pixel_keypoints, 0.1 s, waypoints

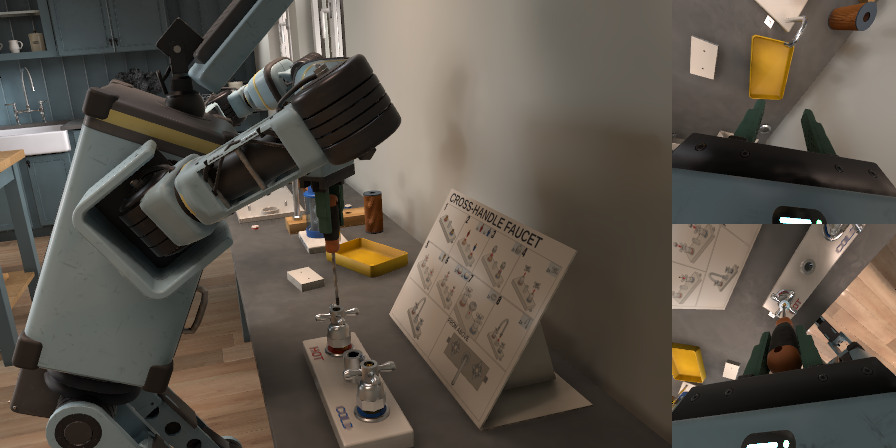R -8 -3 1024, 7 95 30, -47 29 -83, 33. L 7 -192 1511, 34 85 40, 74 -51 44, 50. Base. Camera 570, -7 -95 -29

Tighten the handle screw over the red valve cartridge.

R489367487494470475494474499 L485321500512377500492396500 B500500500
